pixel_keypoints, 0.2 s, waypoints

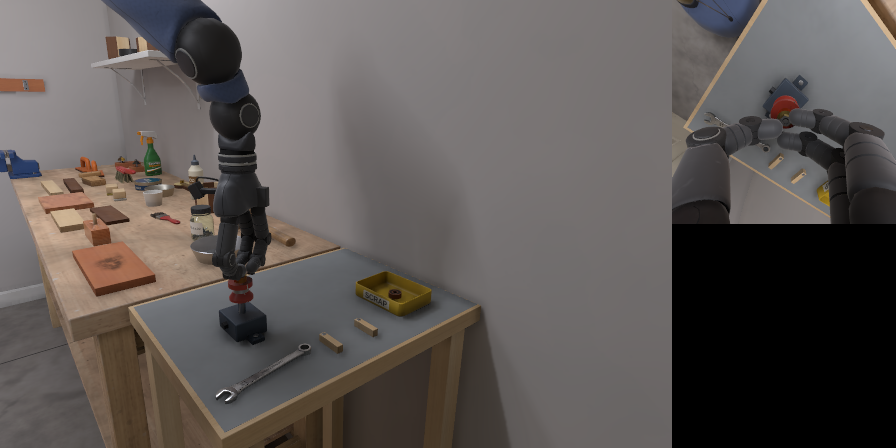R -159 84 727, -2 96 29, 23 -27 93, 0, tips 0 -13 159, 15 15 161, -15 3 157. Base. Camera 405, 1 -96 -29

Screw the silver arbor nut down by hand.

R404470500403576498411567503t500497500i500503500m500503500 B500500500
